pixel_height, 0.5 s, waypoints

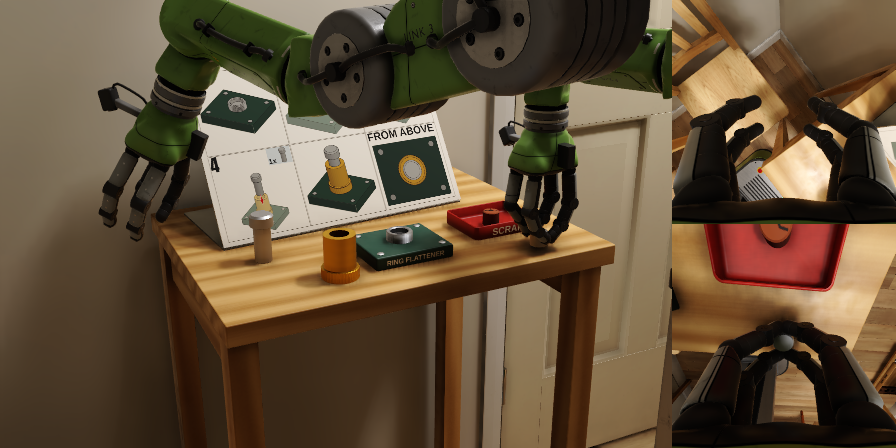R 277 421 1107, 0 100 0, 88 0 48, 0, tips 18 -6 146, 18 4 146, -18 5 146, -18 -5 147. L -254 331 964, -41 91 11, 26 0 97, 50, tips 18 33 147, 18 -33 147, -18 -33 147, -18 33 147. Base. Camera 448, -1 34 94, 100 3 0

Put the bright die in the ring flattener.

R478206064500481500500t500519489i500472483m500471482r500529482 L137213117500500500499t500500500i500500500m500500500r500500500 B500500500
